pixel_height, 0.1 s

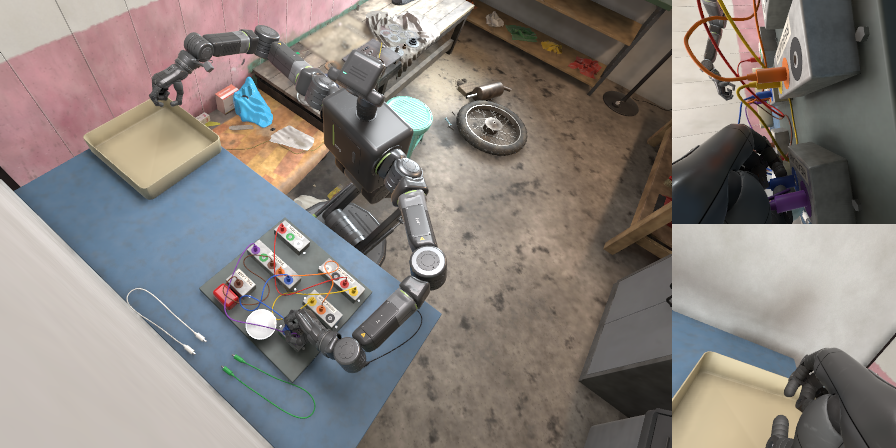R -446 913 968, -17 90 -39, -74 -38 -56, 11, tips 17 28 106, 18 66 108, 6 43 74, -10 40 66, -21 39 59. L -7 1042 282, -81 58 -9, 16 7 -98, 0, tips 13 -37 105, 18 -56 108, 7 -45 63, -10 -43 56, -22 -41 51. Base. Camera 1103, 11 85 52, 99 -13 0

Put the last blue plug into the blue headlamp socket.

R166106189500500500501t501500500i499500500m500500500r500500500l501500500 L283329060500500500500t506501499i500499497m500501508r500502506l501502506 B500500500
